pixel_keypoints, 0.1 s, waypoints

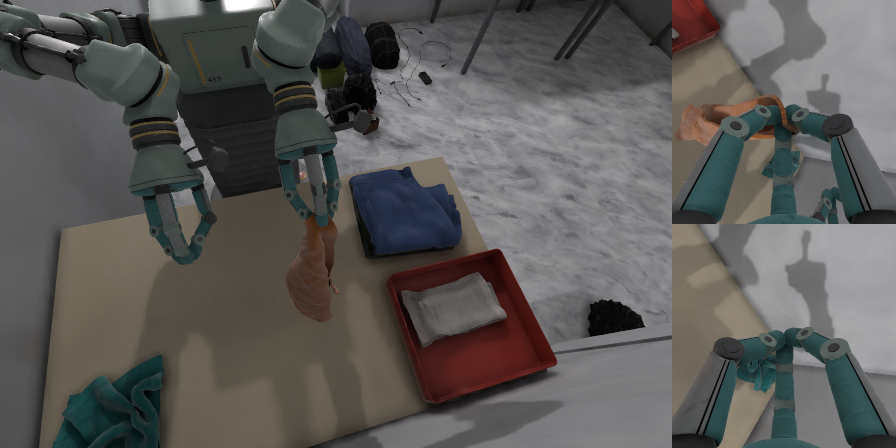R -212 41 470, 21 97 12, -72 23 -66, 0, tips 0 -7 145, 8 4 147, -6 4 148. L -23 -12 485, 21 97 12, 19 8 -98, 1, tips 0 9 147, 6 -6 148, -7 -5 148. Base. Camera 897, 5 -44 -90

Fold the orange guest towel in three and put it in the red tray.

R329417498358538500344544500t500502500i493497497m506498497 L466365500487489464482485536t500473481i466522469m532520470 B500499500
